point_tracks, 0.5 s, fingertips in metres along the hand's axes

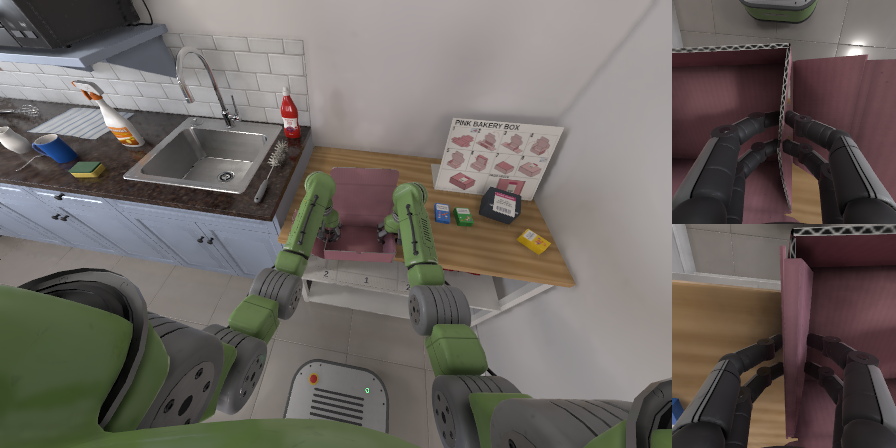R 210 53 848, 0 51 86, -100 -5 3, 20, tips 19 -5 146, 18 31 146, -18 30 146, -18 -5 145. L -28 45 838, 7 61 79, -99 -5 12, 0, tips 18 6 145, 18 -8 142, -18 -9 144, -18 4 142. Base. Camera 1537, 0 -60 -80
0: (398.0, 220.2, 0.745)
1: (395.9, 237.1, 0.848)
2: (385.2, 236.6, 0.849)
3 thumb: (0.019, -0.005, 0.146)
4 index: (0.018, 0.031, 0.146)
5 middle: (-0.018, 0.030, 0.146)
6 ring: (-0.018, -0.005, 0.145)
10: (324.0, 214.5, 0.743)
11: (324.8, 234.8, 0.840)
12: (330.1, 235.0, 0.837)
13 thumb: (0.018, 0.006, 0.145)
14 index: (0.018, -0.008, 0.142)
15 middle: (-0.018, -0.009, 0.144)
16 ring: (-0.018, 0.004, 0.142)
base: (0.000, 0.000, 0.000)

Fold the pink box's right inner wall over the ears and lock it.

0: (400.1, 219.4, 0.748)
1: (395.1, 236.3, 0.851)
2: (389.8, 236.0, 0.851)
3 thumb: (0.019, 0.026, 0.124)
4 index: (0.018, -0.015, 0.125)
5 middle: (-0.018, -0.017, 0.124)
6 ring: (-0.018, 0.036, 0.114)
10: (325.8, 214.1, 0.749)
11: (326.3, 234.3, 0.845)
12: (331.6, 234.6, 0.843)
13 thumb: (0.018, -0.011, 0.136)
14 index: (0.018, 0.005, 0.137)
15 middle: (-0.018, 0.006, 0.137)
16 ring: (-0.018, -0.011, 0.133)
